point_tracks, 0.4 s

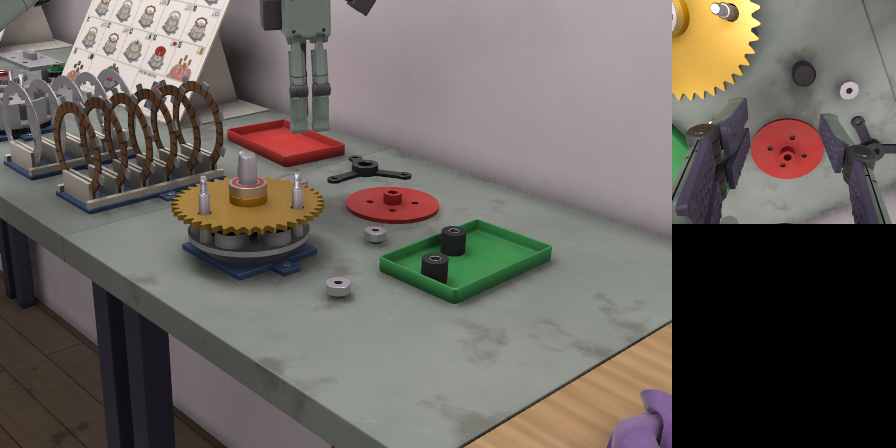R -38 -137 1089, 1 92 39, -20 -38 90, 57. Base. Camera 417, 1 -93 -38
0: (301.0, 7.8, 1.043)
1: (309.4, 117.6, 1.055)
2: (298.4, 100.9, 1.124)
base: (0.000, 0.000, 0.000)

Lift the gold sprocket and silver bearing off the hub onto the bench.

0: (255.7, 4.4, 0.948)
1: (263.1, 125.1, 0.959)
2: (254.3, 106.7, 1.028)
